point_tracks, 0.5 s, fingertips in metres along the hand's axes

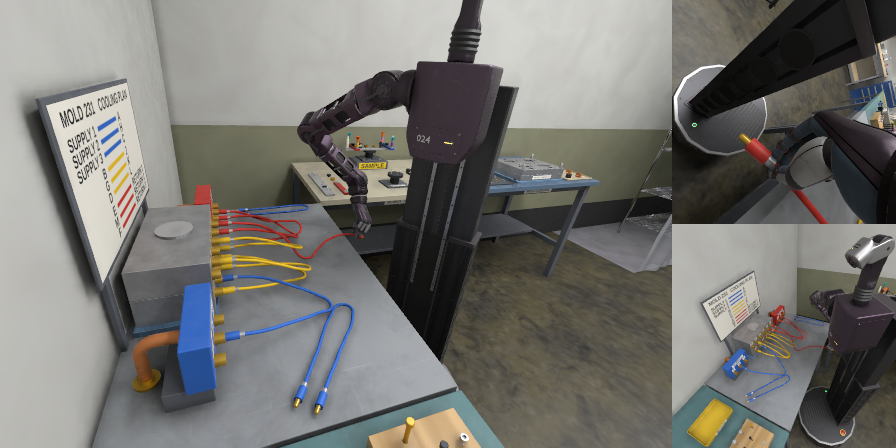R 80 37 1218, -42 85 31, 68 52 -51, 5, tips 12 28 105, 20 47 105, 5 44 106, -8 34 53, -18 33 47. Base. Camera 572, 7 -90 -44
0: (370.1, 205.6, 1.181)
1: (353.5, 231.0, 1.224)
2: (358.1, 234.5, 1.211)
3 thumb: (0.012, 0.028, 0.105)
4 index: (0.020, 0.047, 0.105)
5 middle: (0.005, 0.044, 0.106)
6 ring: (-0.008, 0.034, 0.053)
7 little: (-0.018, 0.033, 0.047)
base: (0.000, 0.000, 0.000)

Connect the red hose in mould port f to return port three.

0: (354.9, 181.0, 1.145)
1: (343.6, 206.9, 1.215)
2: (348.0, 209.3, 1.209)
3 thumb: (0.013, 0.040, 0.102)
4 index: (0.019, 0.043, 0.104)
5 middle: (0.005, 0.038, 0.103)
6 ring: (-0.008, 0.035, 0.051)
